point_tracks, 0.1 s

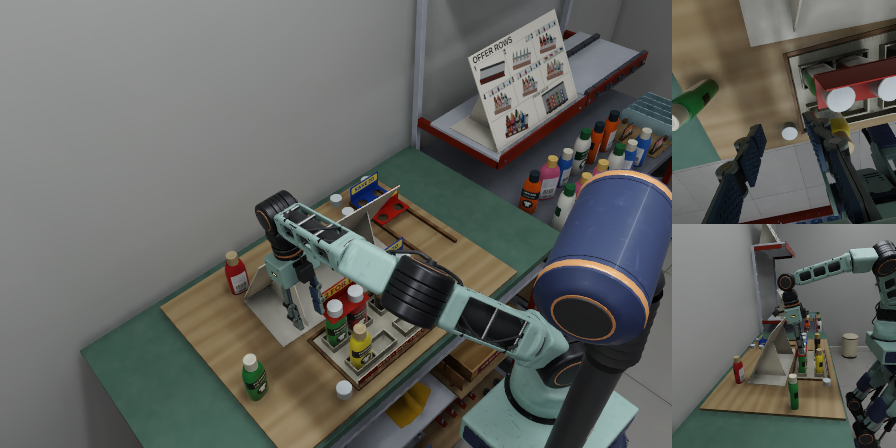R -62 196 1287, 18 78 60, 73 -51 45, 48. Base. Camera 1239, -6 -71 -70
0: (294.9, 272.0, 1.215)
1: (294.9, 320.7, 1.272)
2: (318.2, 302.9, 1.302)
base: (0.000, 0.000, 0.000)

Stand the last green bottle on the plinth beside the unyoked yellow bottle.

0: (274.5, 284.3, 1.195)
1: (273.3, 332.0, 1.255)
2: (297.7, 313.9, 1.285)
